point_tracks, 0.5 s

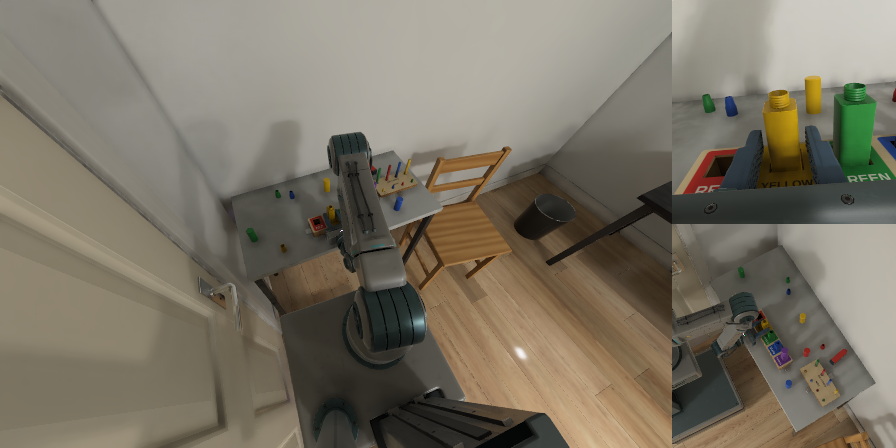R -19 -36 898, -39 -70 59, 92 -32 23, 38. Base. Head -19 55. Camera 774, 0 -57 -82
0: (342.6, 236.4, 0.827)
1: (323.2, 216.0, 0.891)
2: (336.8, 211.5, 0.904)
base: (0.000, 0.000, 0.000)
head: (-0.330, 0.966)

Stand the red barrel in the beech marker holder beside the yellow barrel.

0: (340.7, 220.5, 0.771)
1: (320.5, 204.8, 0.852)
2: (336.4, 200.0, 0.866)
